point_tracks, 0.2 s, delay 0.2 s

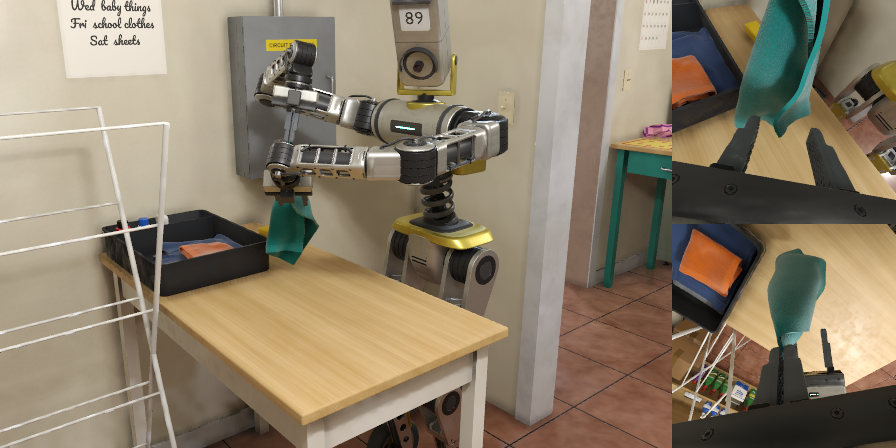R -118 -220 1617, -16 98 9, 99 17 -1, 2. L -106 -58 1581, 5 40 92, 100 0 -6, 50. Base. Camera 631, -1 -96 -28
0: (296.0, 88.6, 1.606)
1: (284.1, 135.3, 1.617)
2: (292.8, 136.7, 1.617)
10: (286.2, 177.0, 1.471)
11: (306.2, 199.4, 1.579)
12: (278.0, 199.4, 1.583)
base: (0.000, 0.000, 0.000)

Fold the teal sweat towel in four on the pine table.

0: (296.1, 88.5, 1.606)
1: (284.7, 135.2, 1.617)
2: (292.5, 136.5, 1.617)
10: (287.2, 181.6, 1.493)
11: (306.8, 203.5, 1.601)
12: (278.9, 203.4, 1.604)
